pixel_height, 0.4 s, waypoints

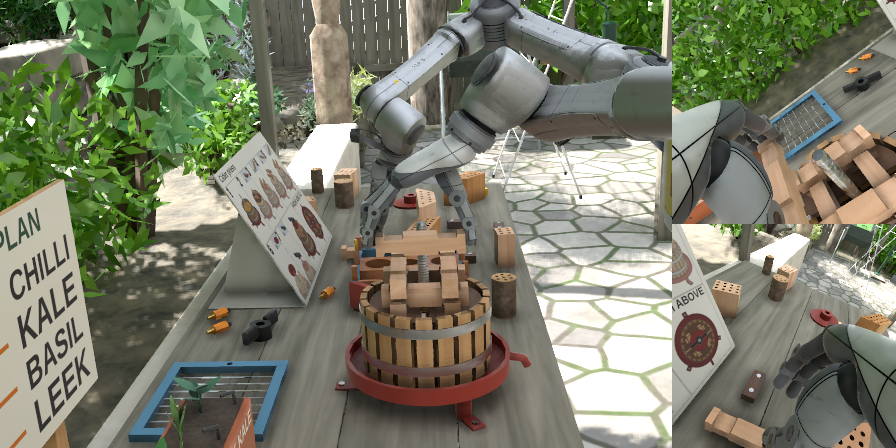R 50 482 1695, -27 96 4, 12 0 99, 39, tips 14 23 134, 26 79 135, 7 79 135, -11 43 71. L 92 351 1063, -3 100 0, 99 3 -11, 104, tips 8 13 130, 25 -116 133, 7 -119 131, -12 -123 129. Base. Camera 602, -2 29 96, 100 7 0

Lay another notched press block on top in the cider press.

R374204120500500500501t500500500i500500500m500500500r500500500 L422251227500500500495t501494501i500500500m500510502 B500500500
